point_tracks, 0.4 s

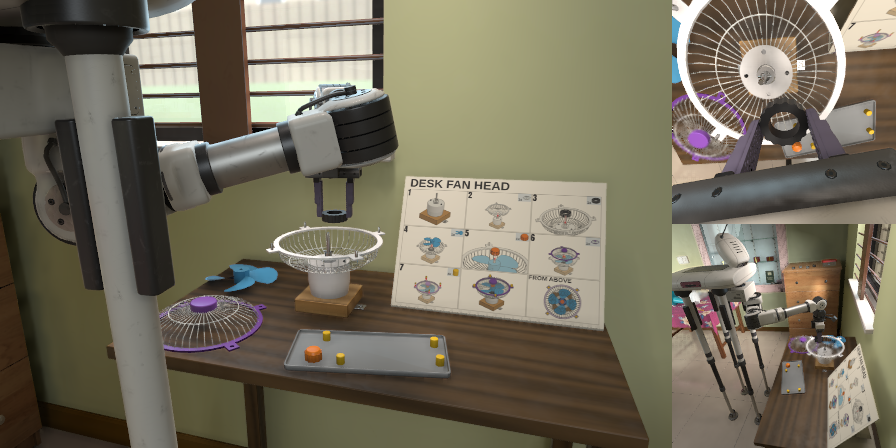R -3 -27 1062, 2 97 25, 99 3 -17, 51. Base. Camera 1234, -2 -97 -26
0: (332.6, 152.5, 1.031)
1: (317.0, 209.7, 1.067)
2: (350.4, 210.4, 1.056)
base: (0.000, 0.000, 0.000)

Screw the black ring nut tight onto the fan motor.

0: (325.3, 180.3, 1.088)
1: (313.1, 234.1, 1.121)
2: (340.6, 234.0, 1.117)
